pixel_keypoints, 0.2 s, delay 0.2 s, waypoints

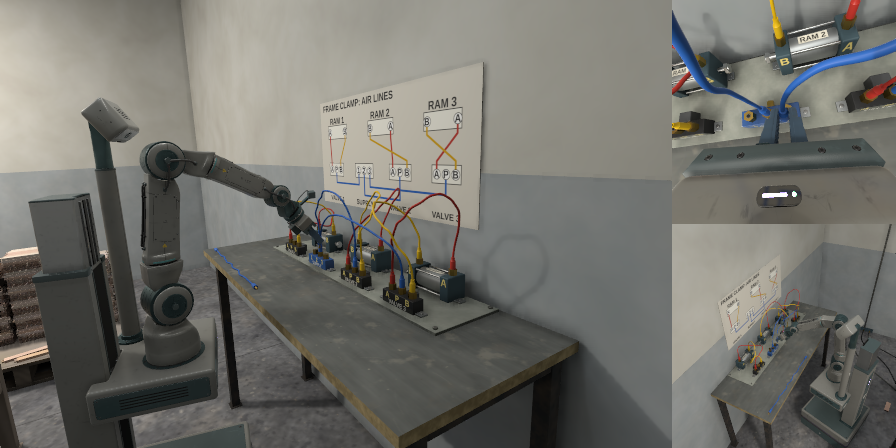R -62 53 1331, 57 64 52, 46 28 -84, 13. Base. Camera 429, -4 -98 -20

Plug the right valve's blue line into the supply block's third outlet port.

R463488509485519502488520510 B500500500
